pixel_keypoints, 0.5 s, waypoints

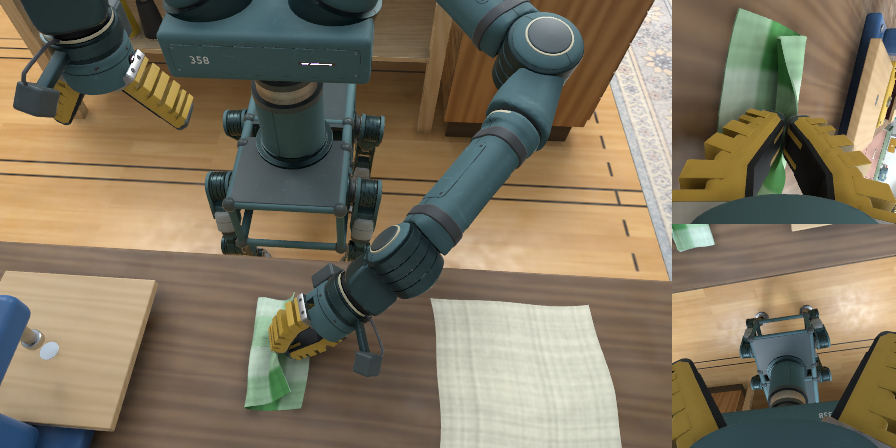R -226 -115 552, 3 55 84, -100 -5 7, 87. L -64 153 661, -73 57 37, -65 -43 -63, 0. Camera 671, -3 -55 -84

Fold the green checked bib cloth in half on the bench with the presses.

R242196500 L519603500446672502455676498
